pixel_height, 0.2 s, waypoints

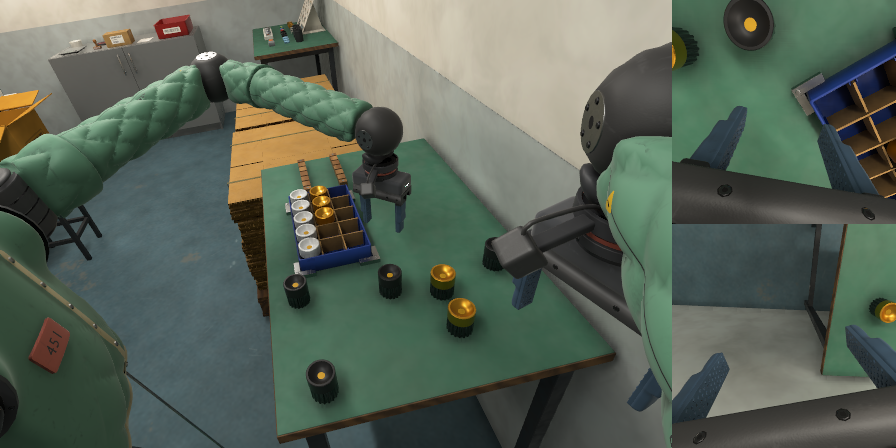R 183 320 213, 0 100 0, -44 0 90, 110. L 43 513 665, 0 100 0, -83 0 56, 68. Base. Camera 638, -7 61 79, 99 12 0

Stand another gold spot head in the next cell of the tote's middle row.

R576338318 L402229125500500499500 B500500500
